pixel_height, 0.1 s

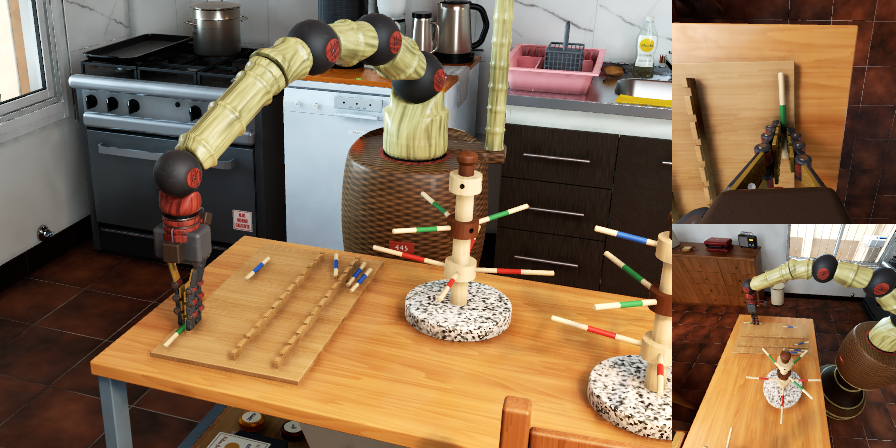R -272 766 1417, 0 100 0, -95 0 31, 8. Base. Camera 795, 0 38 92, 100 0 0

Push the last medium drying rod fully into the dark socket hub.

R187315028500500500492 B500500500
